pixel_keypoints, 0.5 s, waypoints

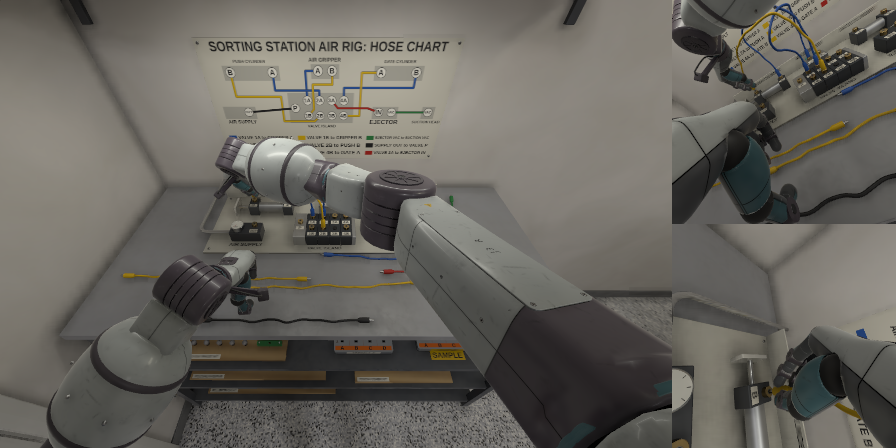R -289 -113 920, 28 42 86, -73 -49 48, 2, tips 22 48 153, 34 73 154, 8 68 154. L -209 162 655, 0 67 74, 10 74 -67, 35, tips 23 -20 140, 23 -96 142, 9 -54 93. Base. Head 0 45. Camera 665, 0 -71 -71

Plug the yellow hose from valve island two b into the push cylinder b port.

R396421507418453509416451503t502515495i498489496m500493497 L401556500413614496416580504t500500500i500499500m500500500
